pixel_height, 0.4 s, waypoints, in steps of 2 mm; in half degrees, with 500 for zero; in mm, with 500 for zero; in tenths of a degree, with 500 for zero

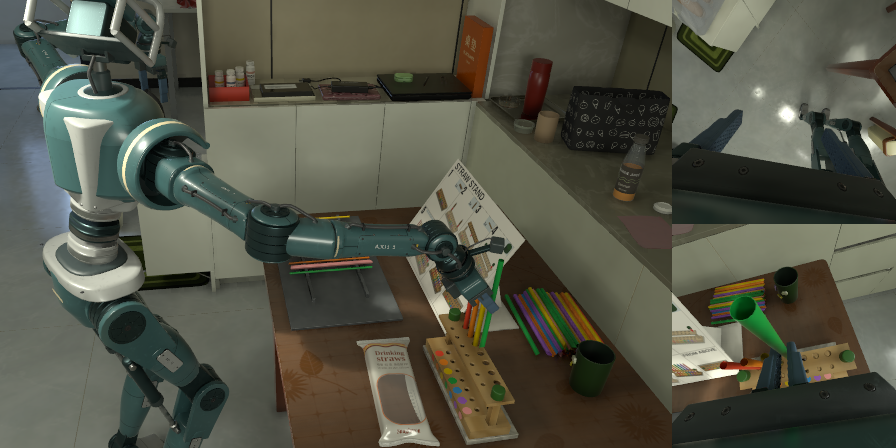R 340 770 983, 63 77 13, 20 0 -98, 10. L -518 670 1821, 0 100 0, 66 0 -75, 110. Base. Camera 1766, 2 52 85, 100 -4 0

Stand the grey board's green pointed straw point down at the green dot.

R488306495500500500498 B500500500
